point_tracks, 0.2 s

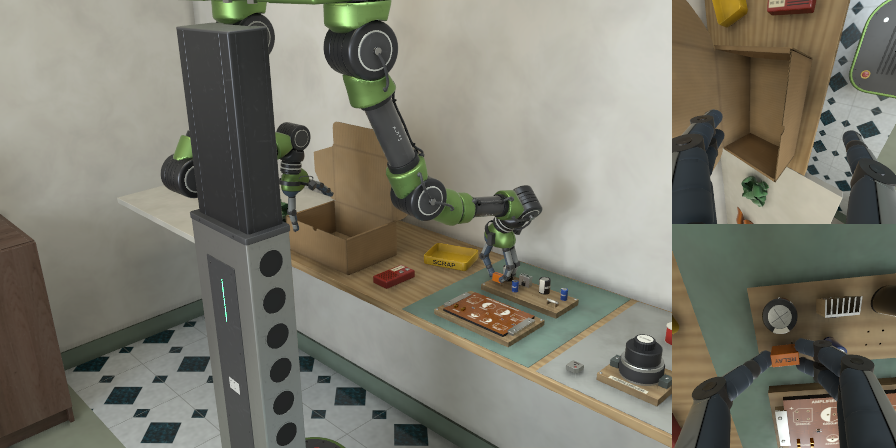R 450 138 1923, 5 93 36, 65 25 -71, 23, tips 0 -20 145, 12 20 146, -12 20 146. L -72 -44 2044, 41 67 62, -62 70 -35, 126, tips 0 75 145, 12 -74 147, -12 -74 147. Base. Camera 1721, -5 -93 -36
0: (498.9, 232.9, 1.879)
1: (490.8, 270.6, 1.938)
2: (503.6, 275.3, 1.907)
3: (0.000, -0.020, 0.145)
4: (0.012, 0.020, 0.146)
5: (-0.012, 0.020, 0.146)
10: (292.4, 179.1, 1.969)
11: (294.7, 225.4, 2.018)
12: (325.9, 190.9, 2.070)
13: (0.000, 0.075, 0.145)
14: (0.012, -0.074, 0.147)
15: (-0.012, -0.074, 0.147)
base: (0.000, 0.000, 0.000)

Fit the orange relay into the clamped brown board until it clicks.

0: (498.8, 228.4, 1.850)
1: (492.8, 268.4, 1.900)
2: (502.9, 270.1, 1.886)
3: (0.000, -0.011, 0.142)
4: (0.012, 0.014, 0.144)
5: (-0.012, 0.014, 0.144)
10: (292.4, 179.1, 1.969)
11: (294.7, 225.4, 2.018)
12: (325.8, 190.9, 2.070)
